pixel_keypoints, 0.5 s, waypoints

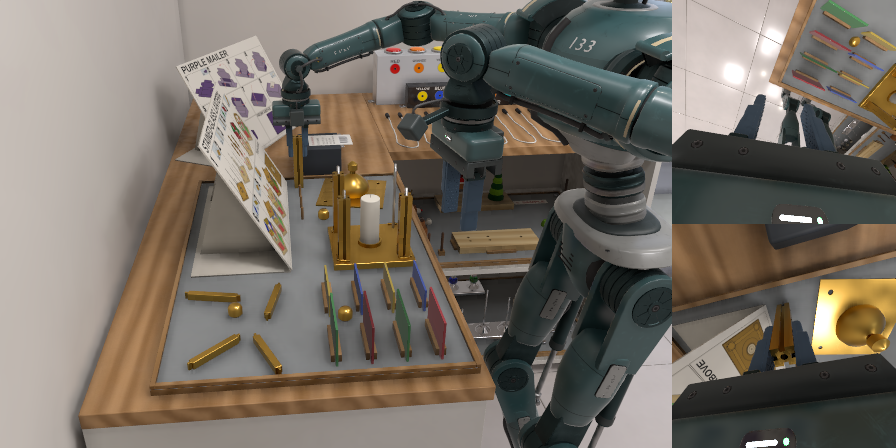R -92 -176 1552, 1 89 46, 100 -5 8, 22. L 163 -16 854, 1 89 46, -27 -44 86, 47. Base. Camera 665, -1 -89 -46

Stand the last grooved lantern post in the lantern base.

R458264473455340475464340474 L629352500 B500500500
